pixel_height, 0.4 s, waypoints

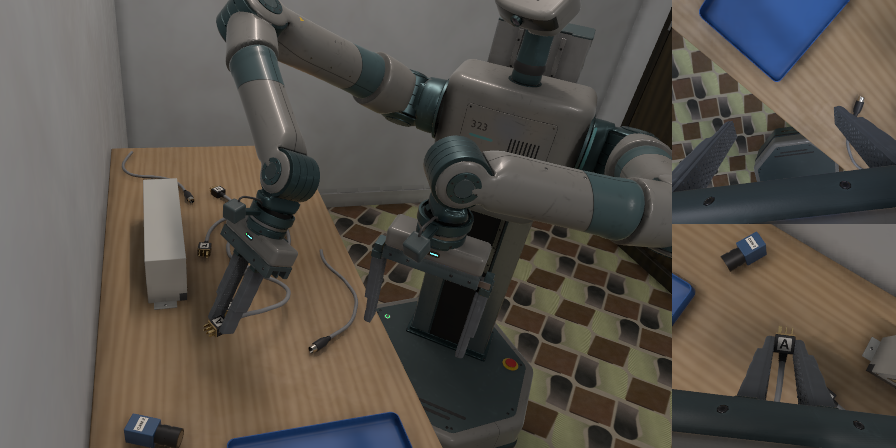R -105 648 667, -33 90 -28, -63 1 77, 25. L 182 565 596, 0 100 0, -91 0 41, 128. Camera 728, 7 55 83, 99 -12 0

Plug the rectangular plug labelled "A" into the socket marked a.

R222250091501529500475 L414327163500500500500
